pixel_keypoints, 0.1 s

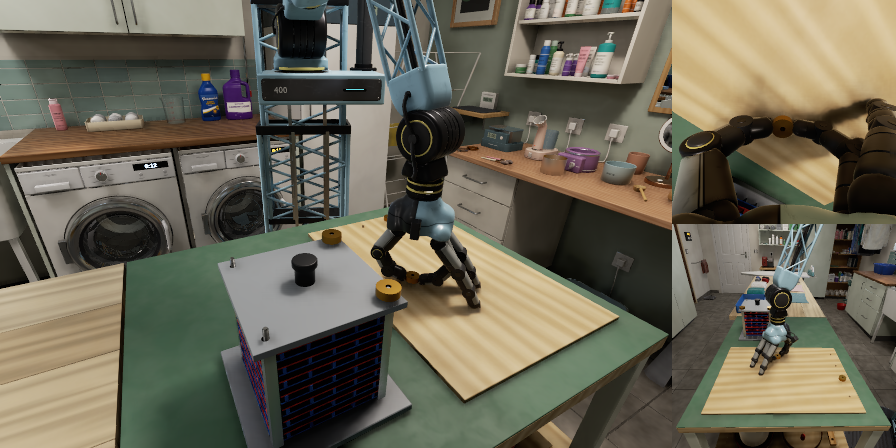R 148 108 678, 0 90 44, 94 16 -31, 22, tips 0 -25 157, 30 111 168, 0 20 159, -30 111 168. Base. Camera 413, 1 -90 -44

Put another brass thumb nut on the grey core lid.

R584479479570564478584568485t500504499i500492505m500492497r500492505 B500500500
